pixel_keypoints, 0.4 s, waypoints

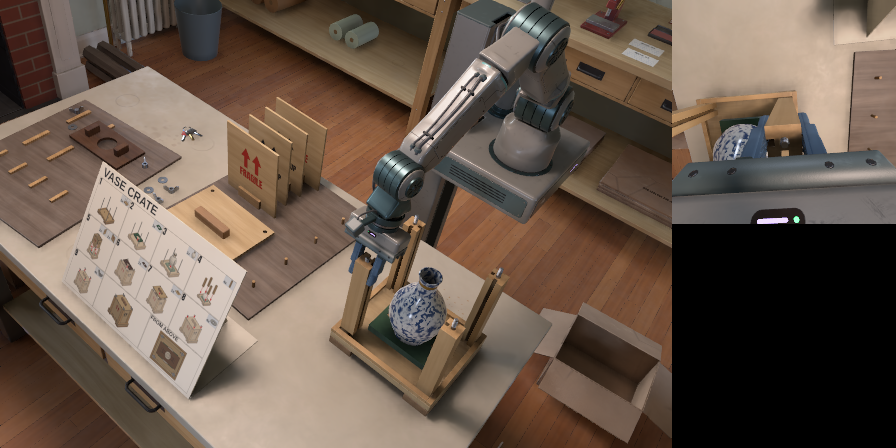R 53 94 1147, -25 79 56, -76 -52 39, 34. Base. Camera 1095, 13 -71 -70

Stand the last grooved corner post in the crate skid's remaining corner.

R543503504535584506517567503 B500500500
